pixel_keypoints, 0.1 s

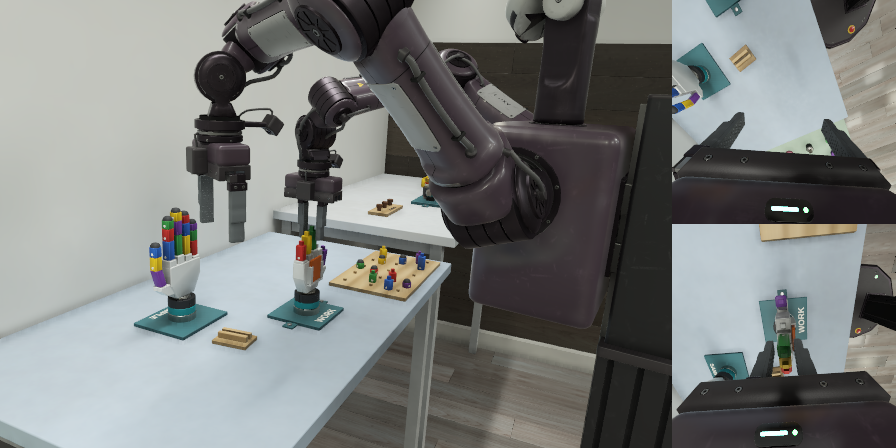R -51 19 1106, -5 97 24, 91 15 -40, 27. L -170 -1 782, -4 97 25, 54 23 -81, 110. Base. Camera 466, 5 -97 -24

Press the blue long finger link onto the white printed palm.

R483400502471483502491488502 L384376500 B500500500
